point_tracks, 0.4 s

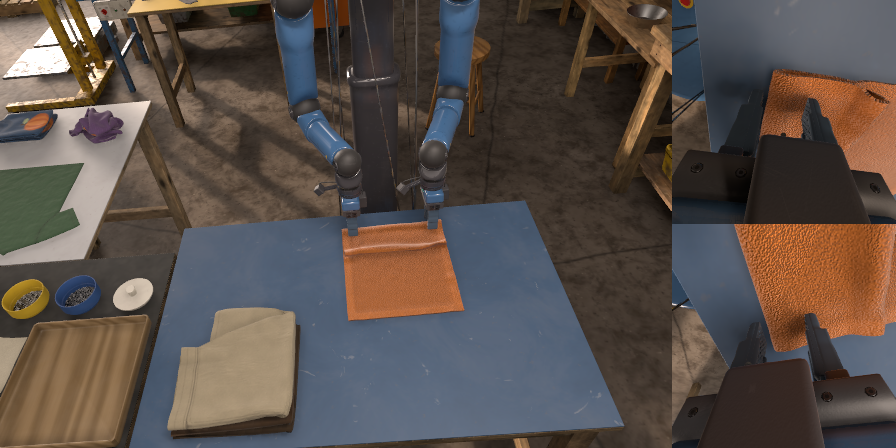R 49 8 1480, 8 78 62, 2 62 -78, 42. L 281 -13 1471, 9 78 61, 3 61 -79, 42. Base. Camera 1911, -8 -70 -71
0: (348.9, 192.6, 1.406)
1: (351.1, 219.2, 1.505)
2: (352.1, 232.3, 1.456)
10: (431.1, 185.0, 1.398)
11: (431.9, 225.2, 1.447)
12: (428.1, 212.4, 1.496)
base: (0.000, 0.000, 0.000)

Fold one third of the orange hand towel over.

0: (349.1, 194.8, 1.412)
1: (351.3, 221.1, 1.511)
2: (352.3, 234.2, 1.462)
10: (430.9, 187.3, 1.404)
11: (431.7, 227.3, 1.453)
12: (427.9, 214.5, 1.502)
